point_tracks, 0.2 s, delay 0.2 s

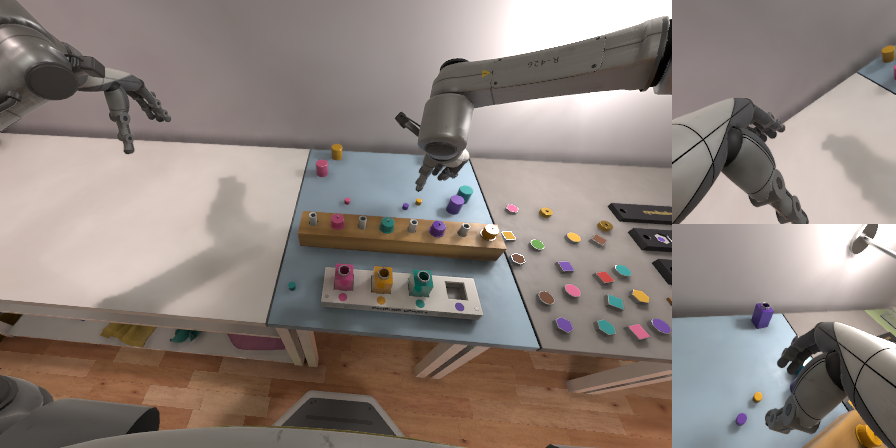R 230 -111 652, -11 52 85, 80 -46 39, 57, tips 13 14 134, 26 87 136, 7 87 136, -11 43 71. L -397 -197 557, 0 64 77, -7 77 -64, 104, tips 9 10 133, 25 -112 135, 6 -113 135, -11 -113 131. Base. Camera 539, 0 -64 -77
0: (452.4, 139.7, 0.550)
1: (417.9, 184.3, 0.637)
2: (438.7, 172.0, 0.667)
3: (0.013, 0.014, 0.134)
4: (0.026, 0.087, 0.136)
5: (0.007, 0.087, 0.136)
6: (-0.011, 0.043, 0.071)
10: (109.5, 67.5, 0.465)
11: (130.1, 146.7, 0.518)
12: (161.2, 114.8, 0.597)
13: (0.009, 0.010, 0.133)
14: (0.025, -0.112, 0.135)
15: (0.006, -0.113, 0.135)
16: (-0.011, -0.113, 0.131)
base: (0.000, 0.000, 0.000)

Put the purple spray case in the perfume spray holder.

0: (462.8, 120.5, 0.599)
1: (426.8, 158.6, 0.699)
2: (451.8, 152.6, 0.715)
4: (0.026, 0.088, 0.136)
5: (0.007, 0.088, 0.136)
10: (109.4, 67.6, 0.466)
11: (130.1, 146.8, 0.518)
12: (161.2, 114.9, 0.597)
